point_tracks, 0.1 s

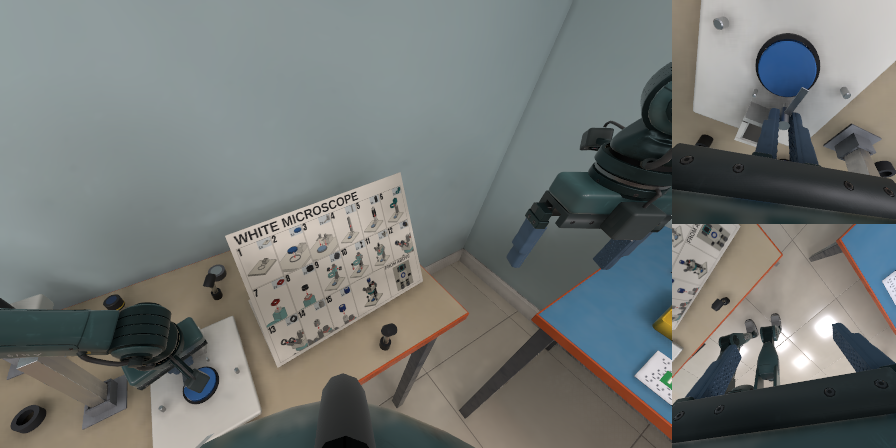R 305 46 372, -1 75 66, 100 2 -1, 110. L -300 272 535, -18 60 78, -72 46 -52, 13. Base. Camera 611, 0 -75 -66
0: (622.0, 181.6, 0.293)
1: (511.7, 255.6, 0.373)
2: (608.6, 257.7, 0.371)
10: (161.6, 347.0, 0.441)
11: (172.1, 368.8, 0.526)
12: (189.1, 356.5, 0.543)
base: (0.000, 0.000, 0.000)

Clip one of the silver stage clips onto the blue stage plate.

0: (621.8, 181.8, 0.293)
1: (511.6, 255.7, 0.373)
2: (608.4, 257.8, 0.372)
10: (162.8, 348.4, 0.445)
11: (176.5, 367.4, 0.533)
12: (186.8, 359.9, 0.543)
